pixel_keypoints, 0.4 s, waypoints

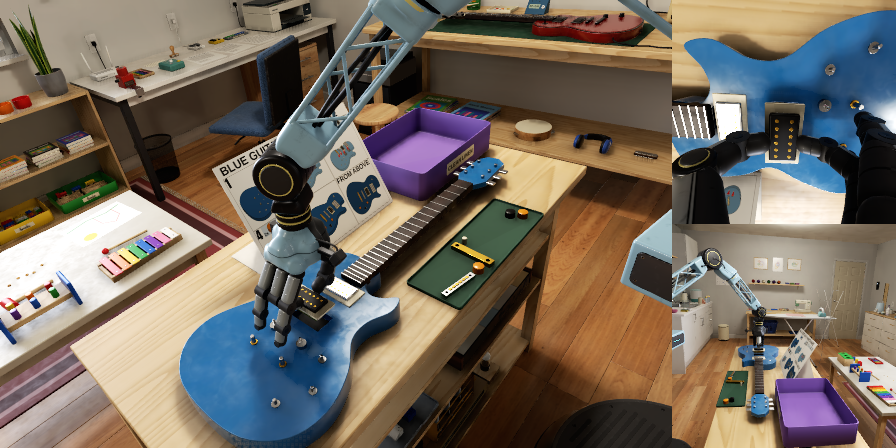R -53 140 866, 10 82 56, -67 47 -58, 30, tips 0 -28 158, 30 99 175, 0 25 160, -30 95 176. Camera 698, -12 -81 -57

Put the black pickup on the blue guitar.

R464535501478602497465617507t500505498i500500500m500493497r500500500
